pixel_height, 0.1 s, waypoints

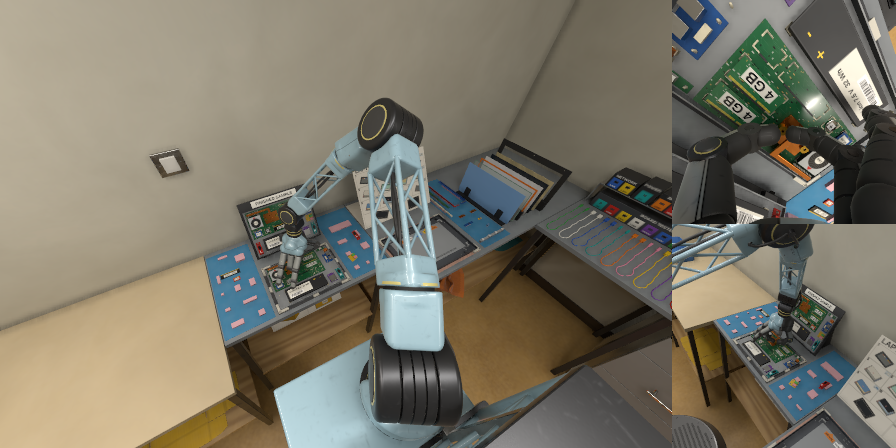R -166 911 628, -4 99 -14, -28 -15 -95, 5, tips 0 -16 158, 30 107 170, 0 12 161, -30 109 170. Base. Camera 935, 0 72 69, 100 0 0

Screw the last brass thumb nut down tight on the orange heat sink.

R296264023499597501495t500508496i500490506m500488493r500495503 B500500500
